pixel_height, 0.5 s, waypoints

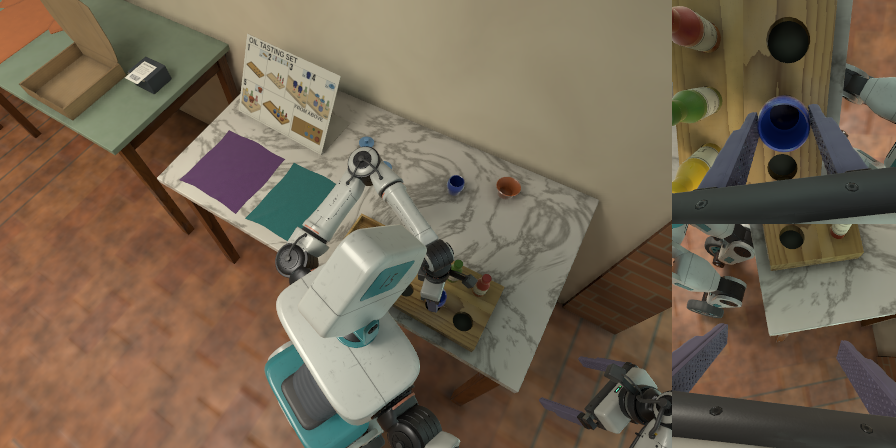R 454 1026 144, -26 91 33, 78 0 63, 128. L 211 1153 393, 13 99 -5, -38 0 -93, 57. Base. Camera 1246, -6 87 48, 100 6 0

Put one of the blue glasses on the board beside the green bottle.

R566382220 L434298077500501500493 B500500500
